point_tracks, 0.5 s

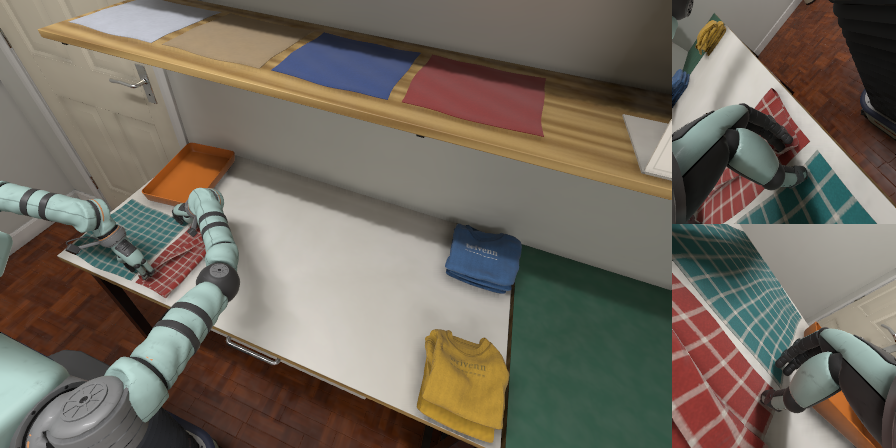R -472 0 1087, -14 52 84, -89 -43 12, 31, tips 13 18 105, 18 61 105, 3 61 105. L -553 136 958, -16 63 76, -91 -39 13, 31, tips 13 -18 104, 18 -61 106, 3 -61 105. Base. Camera 1641, 5 -67 -74
0: (177.5, 201.2, 0.987)
1: (193.4, 226.4, 1.084)
2: (180.0, 219.5, 1.090)
3: (0.013, 0.018, 0.105)
4: (0.018, 0.061, 0.105)
5: (0.003, 0.061, 0.105)
10: (124.7, 246.6, 0.867)
11: (130.3, 267.8, 0.962)
12: (145.5, 275.2, 0.955)
13: (0.013, -0.018, 0.104)
14: (0.018, -0.061, 0.106)
15: (0.003, -0.061, 0.105)
base: (0.000, 0.000, 0.000)

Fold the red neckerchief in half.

0: (178.0, 202.0, 0.989)
1: (193.8, 227.1, 1.087)
2: (180.2, 220.1, 1.093)
3: (0.013, 0.018, 0.104)
5: (0.004, 0.062, 0.105)
10: (122.5, 248.7, 0.864)
11: (128.2, 269.7, 0.958)
12: (143.5, 277.2, 0.952)
13: (0.013, -0.018, 0.105)
14: (0.018, -0.062, 0.106)
15: (0.003, -0.062, 0.105)
